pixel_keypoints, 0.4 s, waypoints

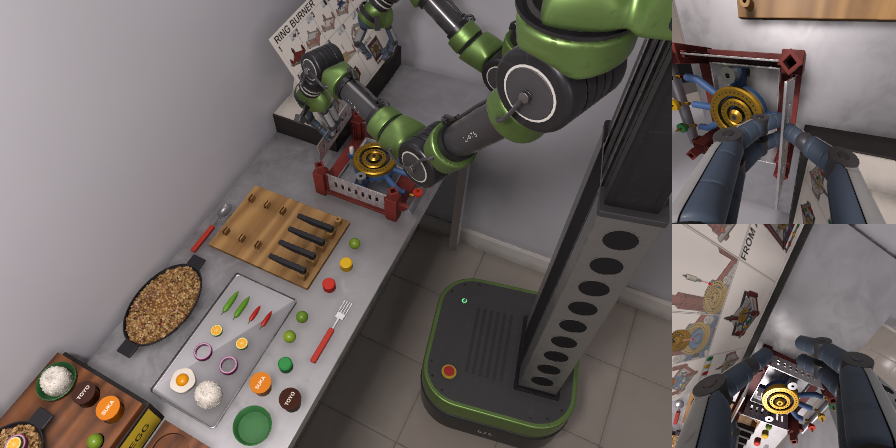R 109 -462 1502, 7 59 81, 100 -10 -2, 25, tips 0 -21 145, 12 21 146, -12 21 147. L -23 -236 1429, 29 60 74, -82 -24 51, 0, tips 0 7 144, 12 -7 146, -12 -6 146. Base. Camera 2011, -9 -59 -80

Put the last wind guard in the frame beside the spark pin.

R538186500529246500548243500t500500500i500500500m500501500 L476314505488365505494367505t500469478i500530481m500532478 B500500500
